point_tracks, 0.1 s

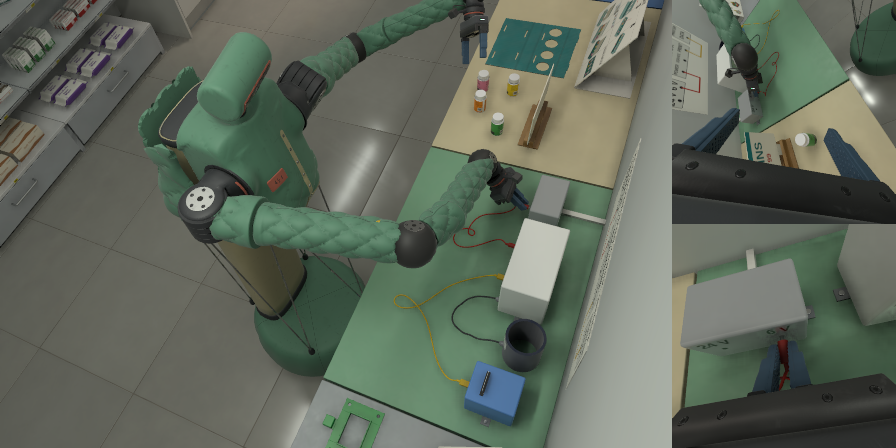R 595 -63 1861, 72 58 38, -42 80 -44, 12. L 450 -542 1904, 3 99 11, -24 -10 97, 110. Base. Camera 1649, -16 -54 -83
0: (499.0, 180.2, 1.815)
1: (523.5, 199.3, 1.868)
2: (520.7, 207.2, 1.854)
10: (472.8, 18.3, 1.891)
11: (464.1, 59.7, 1.967)
12: (482.8, 52.7, 1.841)
base: (0.000, 0.000, 0.000)

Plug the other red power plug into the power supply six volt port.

0: (501.8, 181.0, 1.812)
1: (525.7, 201.6, 1.862)
2: (524.0, 206.5, 1.853)
10: (472.7, 18.2, 1.891)
11: (464.0, 59.6, 1.967)
12: (482.7, 52.6, 1.841)
